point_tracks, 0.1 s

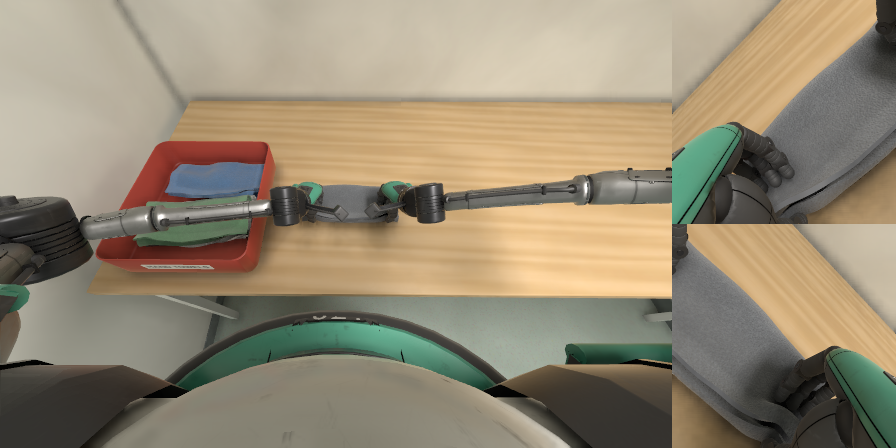R 140 -37 633, 0 46 89, -18 -87 46, 35, tips 15 21 124, 21 71 125, 4 71 124, -13 70 122, -28 74 109. L -58 -36 634, 0 44 90, -19 88 -43, 33, tips 15 -22 124, 21 -70 126, 4 -70 125, -13 -69 122, -27 -69 109. Base. Head 0 57. Camera 1355, 0 -49 -87
0: (394.3, 183.7, 0.527)
1: (387.3, 218.4, 0.620)
2: (381.7, 201.9, 0.645)
3: (0.015, 0.021, 0.124)
4: (0.021, 0.071, 0.125)
5: (0.004, 0.071, 0.124)
6: (-0.013, 0.070, 0.122)
7: (-0.028, 0.074, 0.109)
10: (309.9, 184.9, 0.526)
11: (312.2, 218.4, 0.622)
12: (316.5, 202.4, 0.645)
13: (0.015, -0.022, 0.124)
14: (0.021, -0.070, 0.126)
15: (0.004, -0.070, 0.125)
16: (-0.013, -0.069, 0.122)
17: (-0.027, -0.069, 0.109)
base: (0.000, 0.000, 0.000)
head: (-0.001, 0.999)

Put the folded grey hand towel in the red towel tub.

0: (393.7, 183.0, 0.530)
1: (386.5, 216.7, 0.625)
2: (381.6, 202.4, 0.647)
3: (0.015, 0.024, 0.124)
4: (0.021, 0.067, 0.125)
5: (0.004, 0.067, 0.125)
6: (-0.013, 0.065, 0.122)
7: (-0.028, 0.069, 0.109)
10: (310.1, 184.6, 0.530)
11: (312.7, 216.8, 0.627)
12: (316.2, 203.7, 0.647)
13: (0.015, -0.027, 0.124)
14: (0.021, -0.064, 0.126)
15: (0.004, -0.065, 0.125)
16: (-0.013, -0.063, 0.122)
17: (-0.027, -0.064, 0.109)
